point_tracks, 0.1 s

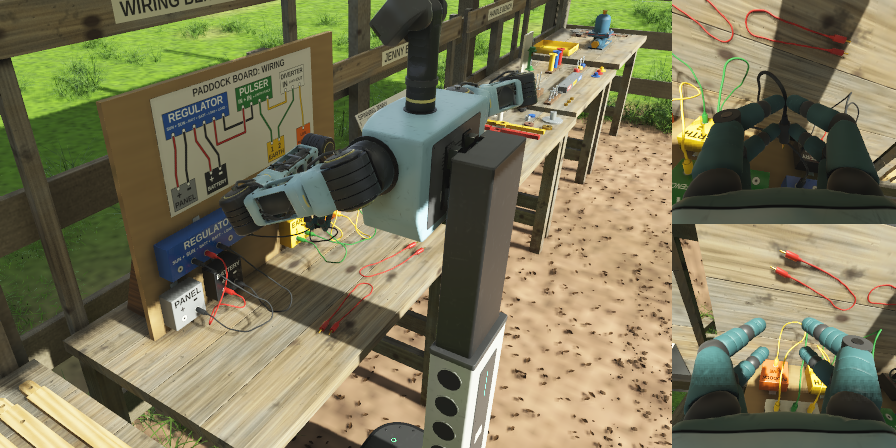R 201 -137 1766, -5 86 51, -41 45 -79, 36, tips 19 -26 131, 19 26 131, -19 26 131, -19 -26 131. L -43 2 1537, 1 87 49, -30 47 -83, 1, tips 19 10 128, 19 -7 128, -19 -11 129, -19 12 129. Base. Camera 992, -2 -87 -49
0: (404.0, 142.8, 1.704)
1: (402.6, 175.3, 1.788)
2: (396.9, 182.4, 1.744)
3: (0.019, -0.026, 0.131)
4: (0.019, 0.026, 0.131)
5: (-0.019, 0.026, 0.131)
6: (-0.019, -0.026, 0.131)
10: (317.8, 183.3, 1.479)
11: (317.7, 225.5, 1.528)
12: (320.2, 221.9, 1.546)
13: (0.019, 0.010, 0.128)
14: (0.019, -0.007, 0.128)
15: (-0.019, -0.011, 0.129)
16: (-0.019, 0.012, 0.129)
base: (0.000, 0.000, 0.000)

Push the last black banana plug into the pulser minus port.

0: (404.0, 142.8, 1.705)
1: (402.7, 175.4, 1.788)
2: (397.0, 182.4, 1.744)
10: (309.2, 175.9, 1.542)
11: (308.4, 216.2, 1.595)
12: (312.5, 213.3, 1.609)
13: (0.019, -0.002, 0.123)
14: (0.019, 0.013, 0.116)
15: (-0.019, 0.013, 0.116)
16: (-0.019, -0.012, 0.116)
